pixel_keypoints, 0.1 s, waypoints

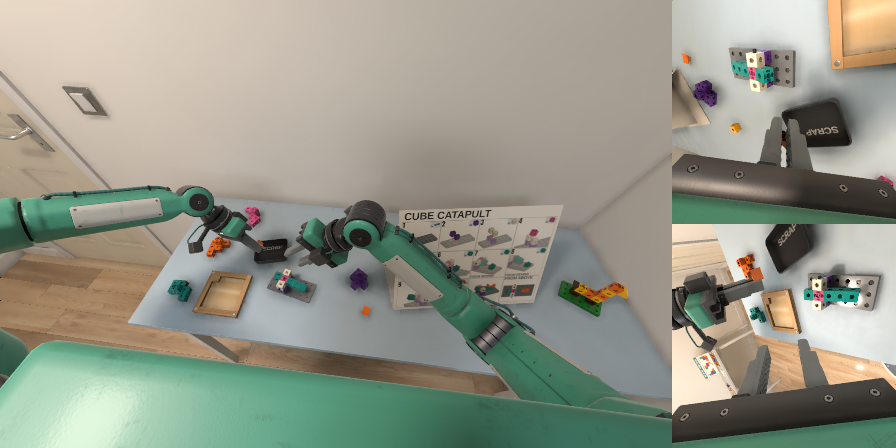R -94 78 578, -72 37 59, 67 60 44, 32. L -232 69 705, 50 59 63, -75 -7 66, 6. Base. Head 6 50. Camera 1485, 0 -64 -77

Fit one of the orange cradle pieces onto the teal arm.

R496544588455559575471573578 L394514474429546467430550471 B500500500
